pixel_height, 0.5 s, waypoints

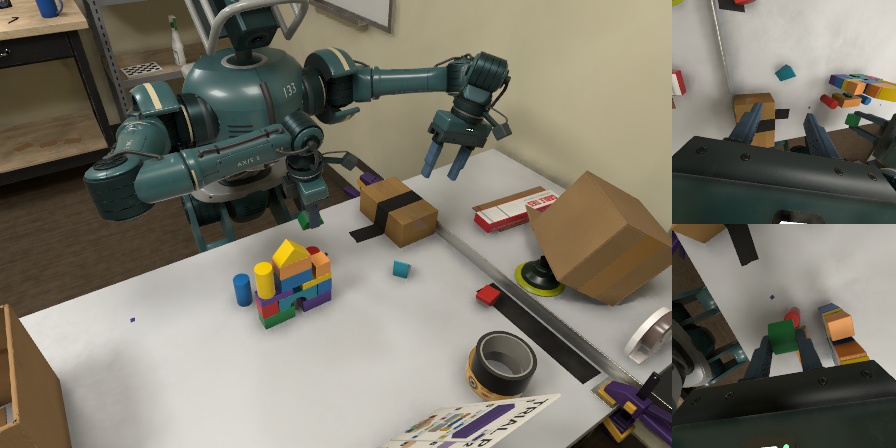R -52 577 746, 3 99 17, 38 14 -91, 33. L 214 502 794, -29 95 -11, -89 -31 -34, 59. Base. Camera 744, 0 63 78, 100 0 0

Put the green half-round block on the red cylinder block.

R311234113480483503467 L439171242501500499500 B500500500
